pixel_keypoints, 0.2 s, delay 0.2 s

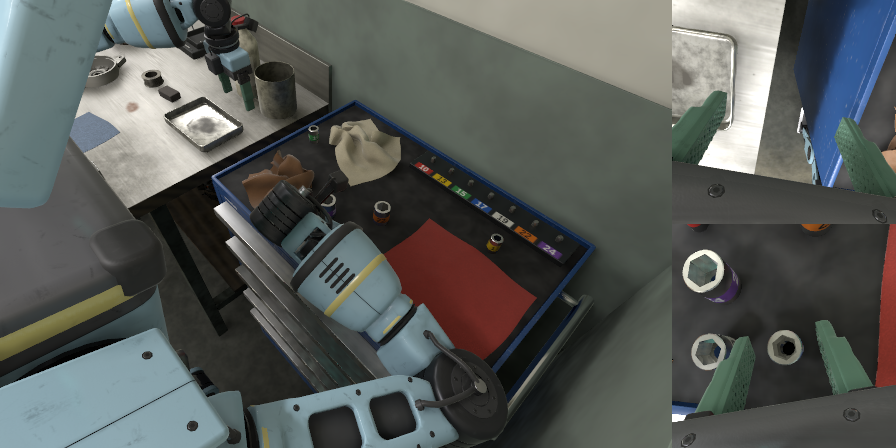R -12 20 722, 28 16 95, 85 42 -33, 50. L -232 -304 909, 3 60 80, 66 59 -47, 88. Base. Camera 761, 1 -63 -78

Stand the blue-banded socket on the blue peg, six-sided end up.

R472509529479512523508533526 L389234500 B500500500
